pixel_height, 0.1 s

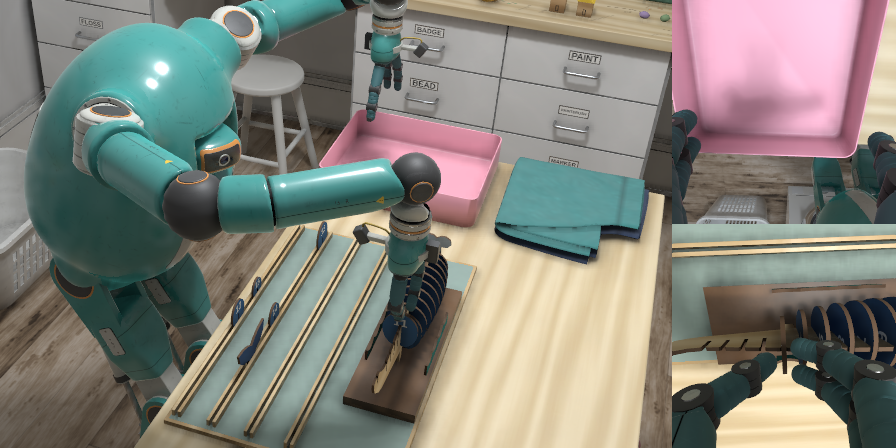R 136 917 1120, 0 100 4, 32 -4 95, 10, tips 0 -14 145, 12 13 146, -12 13 147. L 128 873 1728, 1 100 0, -34 0 -94, 126, tips 0 75 145, 12 -74 147, -12 -74 147. Base. Camera 1062, 2 57 82, 100 -4 0

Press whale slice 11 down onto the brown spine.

R397304151500500500502t500499500i500500500m500501500 L381097189 B500500500
